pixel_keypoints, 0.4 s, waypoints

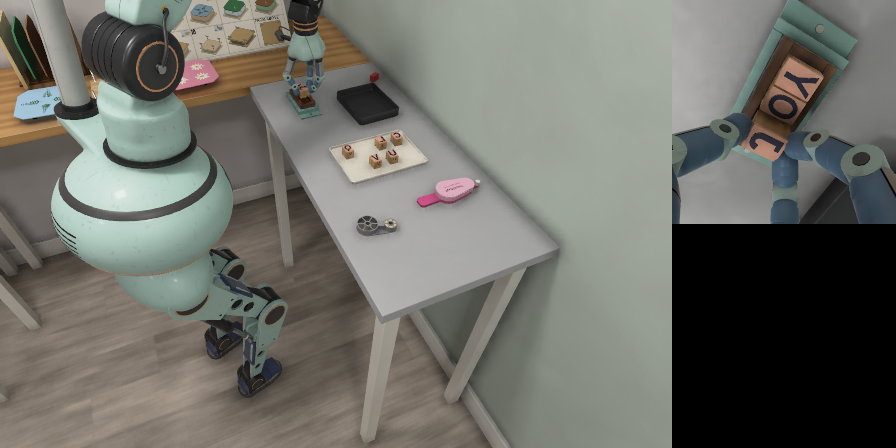R -74 -365 1183, 0 68 73, 92 -29 27, 16, tips 0 -32 148, 7 5 146, -6 5 146. Base. Camera 1469, 1 -69 -73

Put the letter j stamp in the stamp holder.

R470235508468301509476298506t500514496i494493496m505491495 B500500500
